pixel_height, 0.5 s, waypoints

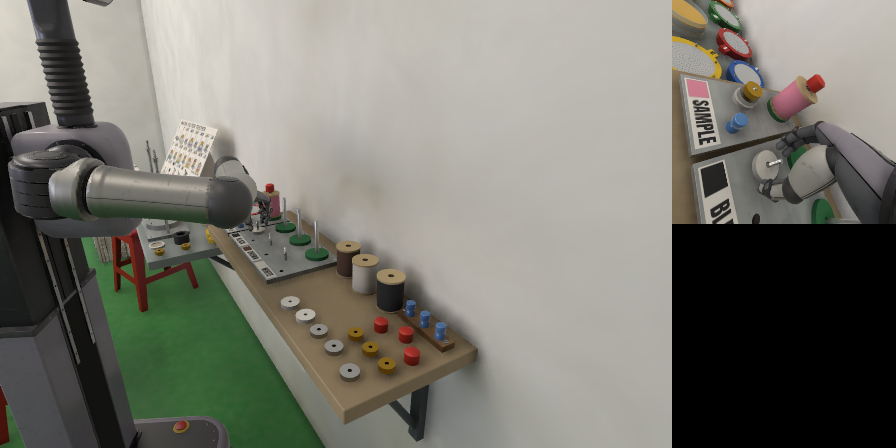R -219 422 1045, 1 100 1, 52 -1 86, 41, tips 12 11 104, 20 64 105, 5 65 105, -9 36 47. Base. Camera 462, 0 38 93, 100 1 0

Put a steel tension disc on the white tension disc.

R268226077500536500504t500499500i500503500m500503500r500498508 B500500500
